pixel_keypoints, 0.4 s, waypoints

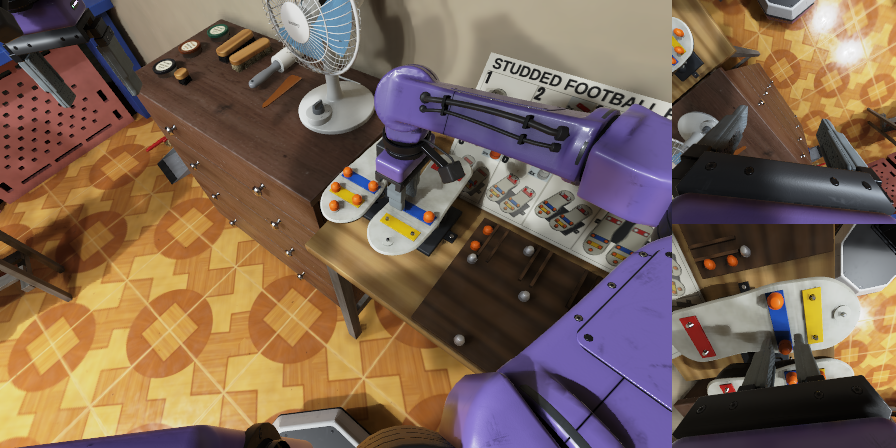R 121 -51 624, 13 55 83, -65 68 -35, 28. L -346 -197 503, 13 55 83, -99 15 5, 94. Base. Camera 681, -13 -55 -83

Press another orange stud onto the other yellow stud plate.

R608373404607439423590469418 L192165499227308499301288499 B500500500
